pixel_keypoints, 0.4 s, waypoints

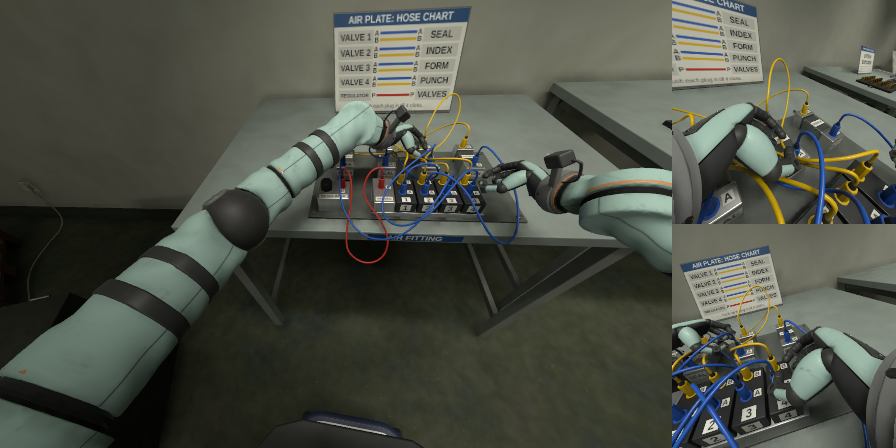R 291 -87 453, -65 3 76, 59 -61 53, 8, tips 15 25 91, 15 54 92, 6 37 60. L 214 -167 533, 78 58 24, -34 71 -61, 7, tips 15 -25 90, 15 -54 91, 5 -36 61. Base. Head 9 33. Camera 377, -4 -65 -76

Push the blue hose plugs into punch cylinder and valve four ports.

R800356263681411315683396330t500496500i500503500m500500501 L533291375570362391572351404t499504500i500497500m499500502 B500500500
